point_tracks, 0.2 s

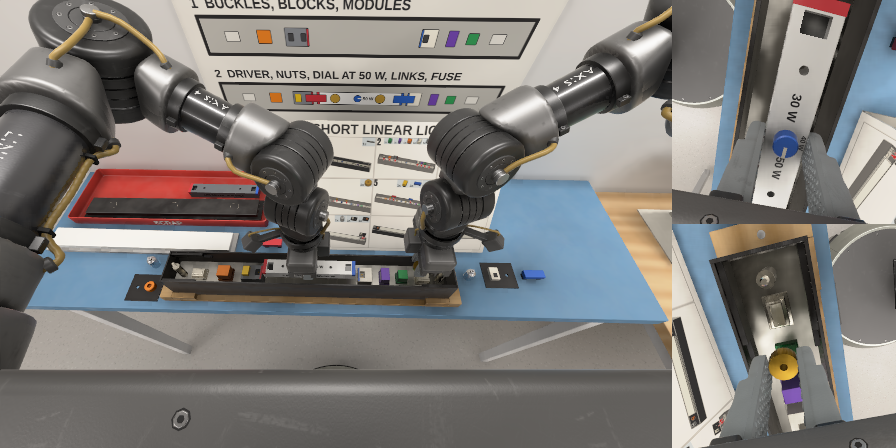R 164 80 578, 0 54 84, -2 84 -54, 21. L -56 86 598, 0 54 84, 3 -84 54, 29. Base. Head 0 57. Camera 1495, 0 -54 -84
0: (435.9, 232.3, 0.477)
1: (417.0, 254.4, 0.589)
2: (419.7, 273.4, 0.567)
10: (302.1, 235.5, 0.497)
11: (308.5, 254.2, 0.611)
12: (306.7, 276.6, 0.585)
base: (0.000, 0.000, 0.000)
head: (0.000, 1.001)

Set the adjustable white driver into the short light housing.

0: (436.1, 232.4, 0.477)
1: (417.4, 256.5, 0.586)
2: (419.6, 271.3, 0.569)
10: (302.4, 237.1, 0.500)
11: (308.5, 257.4, 0.612)
12: (307.0, 275.6, 0.590)
